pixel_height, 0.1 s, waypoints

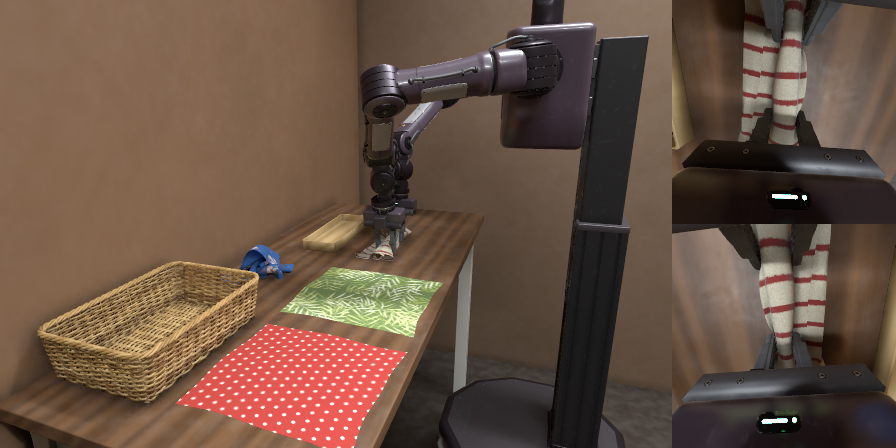R 173 473 1429, -5 99 -13, -92 0 40, 23. L 132 473 1333, 6 99 13, 92 0 -39, 33. Base. Camera 489, -1 29 96, 100 3 0

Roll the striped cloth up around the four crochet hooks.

R395236016500500500498 L385246017500500500495 B500500500
